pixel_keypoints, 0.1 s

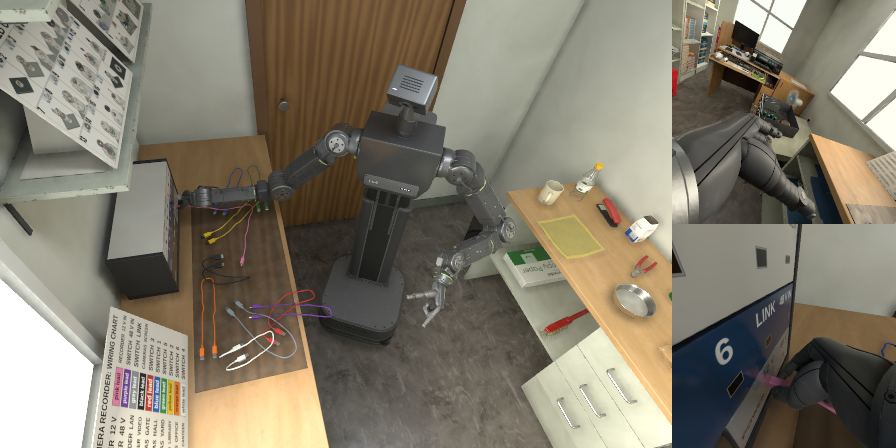R -646 -73 1605, -64 59 48, -23 -75 62, 2, tips 12 31 104, 13 52 106, 5 38 53, -8 36 47, -19 35 42. L 257 273 1217, -89 46 1, -40 -78 48, 61, tips 13 11 103, 13 -88 104, 5 -37 62, -8 -34 56, -18 -32 50. Base. Camera 1282, 8 -65 -76

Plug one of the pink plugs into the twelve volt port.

R358445500345477498345469502t500498500i500501500m500500501r500500501l500500500 L614602500575613498585643502t500500500i500499500m500500500r500500500l500500500 B500500500
